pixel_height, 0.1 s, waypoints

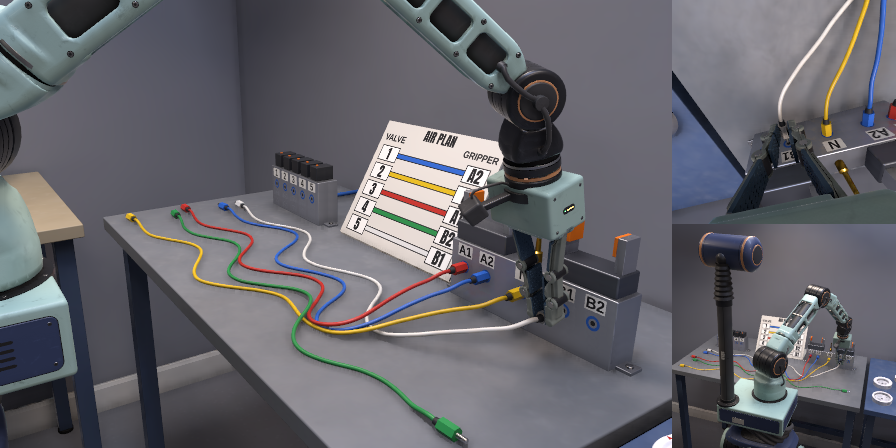R 266 349 736, 22 97 14, -54 -1 84, 15. Base. Camera 422, 0 31 95, 100 0 0

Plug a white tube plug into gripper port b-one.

R551302072500500500485 B500500500
